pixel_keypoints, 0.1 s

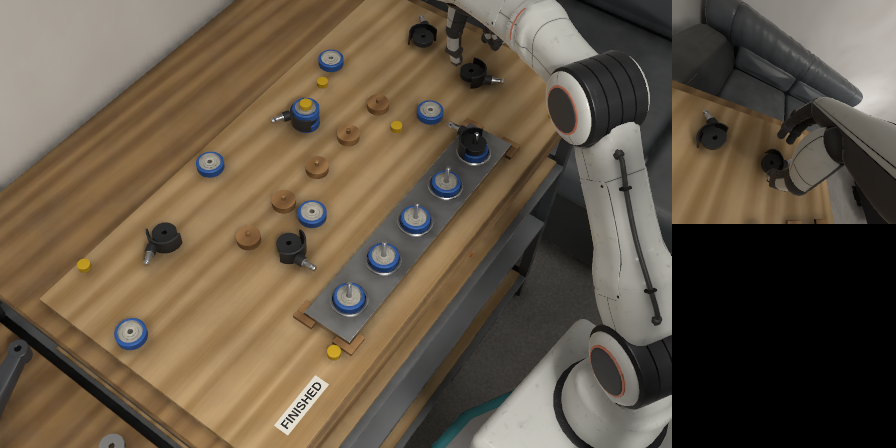R 262 -333 1588, 1 58 82, 82 -48 33, 63, tips 21 24 177, 34 108 178, 9 109 178, -14 57 94, -31 55 84. Base. Camera 1190, -1 -58 -82

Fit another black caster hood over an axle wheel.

R645163502i500500500m500500500r500500500l500500500
